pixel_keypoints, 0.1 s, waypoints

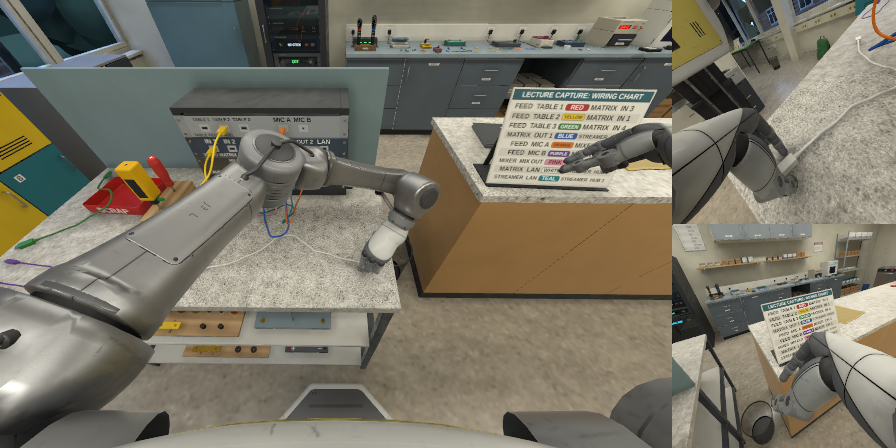R 464 -120 441, -45 18 87, 71 -53 47, 11, tips 15 31 134, 17 70 135, 7 47 80, -11 43 71. L 86 106 623, -14 59 80, 56 -61 55, 19, tips 14 -24 133, 16 -74 135, 6 -46 78, -11 -44 71. Base. Head 0 48. Camera 1410, 0 -67 -74

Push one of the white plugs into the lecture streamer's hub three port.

R841358501731414497735402504t500500500i500500500m500500500r500500500 L541521503531550499526561506t500494500i500506499m500499503r500500499 B500500500 E500499
